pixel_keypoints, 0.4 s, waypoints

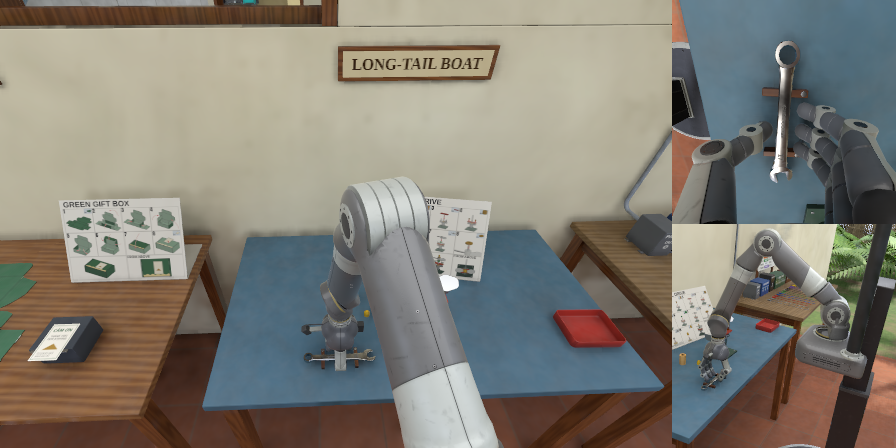R 10 385 952, 0 78 63, -4 -63 78, 30, tips 0 -28 176, 30 26 178, 0 25 178, -30 26 178. Base. Camera 928, 0 -78 -63

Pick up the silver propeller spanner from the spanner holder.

R503660504503707501502680508t500500500i500500500m500500500r500500500 B500500500
